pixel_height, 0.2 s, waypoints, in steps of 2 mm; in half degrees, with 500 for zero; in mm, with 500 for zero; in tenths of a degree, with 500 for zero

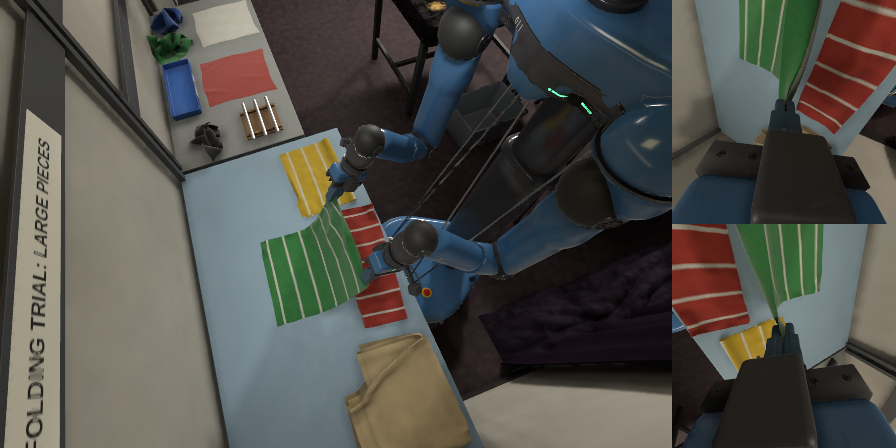R -43 816 453, -45 87 -19, -82 -49 -31, 6. L 51 830 215, -47 87 -14, 82 49 29, 2. Base. Camera 1826, -4 91 41, 100 4 0

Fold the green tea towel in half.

R333195505501500498495 L368275498501500498499 B500500500
